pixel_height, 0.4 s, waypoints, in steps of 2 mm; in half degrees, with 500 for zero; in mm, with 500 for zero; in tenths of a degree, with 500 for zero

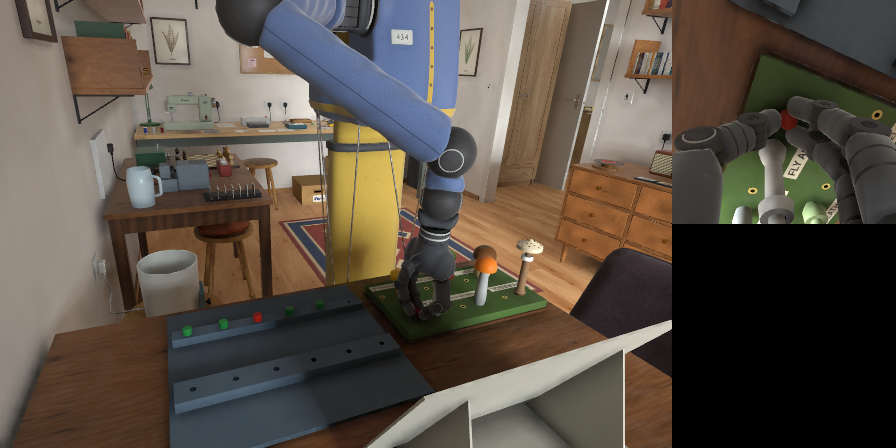R 198 490 758, -2 99 12, -64 -11 76, 4, tips 0 -14 176, 15 12 178, -15 13 178. Base. Camera 1293, 1 36 93, 100 -3 0

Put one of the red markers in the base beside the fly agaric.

R419308401500500500496t500506497i500496499m500493497 B500500500
